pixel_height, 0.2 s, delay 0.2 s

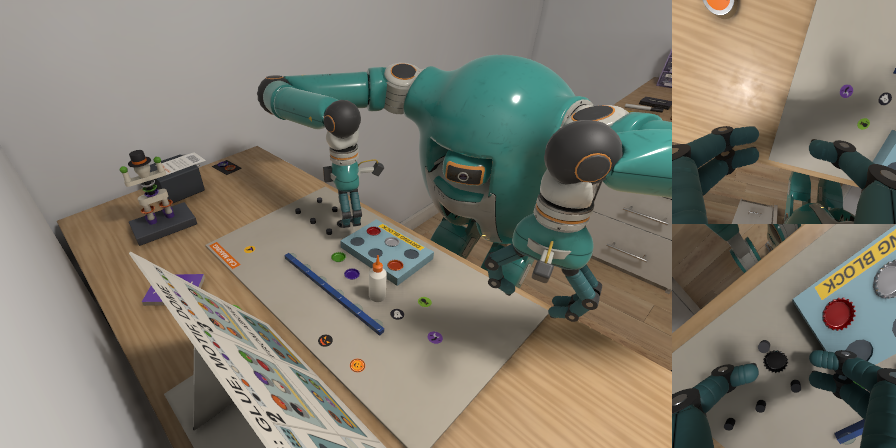R -1 521 740, 1 100 0, 16 0 -99, 48, tips 0 -33 130, 12 32 131, -12 32 131. L 259 439 391, 0 100 0, -82 0 58, 48, tips 0 33 130, 12 -32 131, -12 -32 131. Base. Camera 557, -3 59 81, 100 5 0

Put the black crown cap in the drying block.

R342215030501516500499t500500501i500500500m500500500 L530301118500500500501t500500501i500500500m500500500 B500500500
